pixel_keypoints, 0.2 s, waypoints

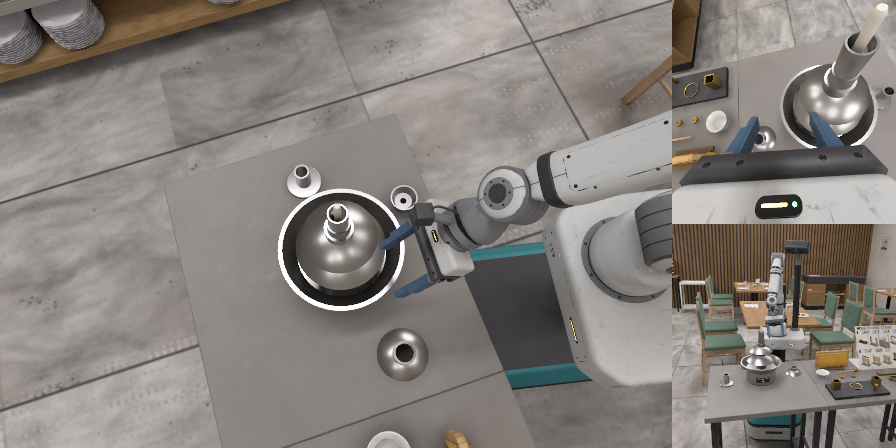R 95 68 756, -59 46 66, -24 -88 41, 72. Camera 999, -4 -32 -95

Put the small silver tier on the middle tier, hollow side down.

R626579493573660498564576503
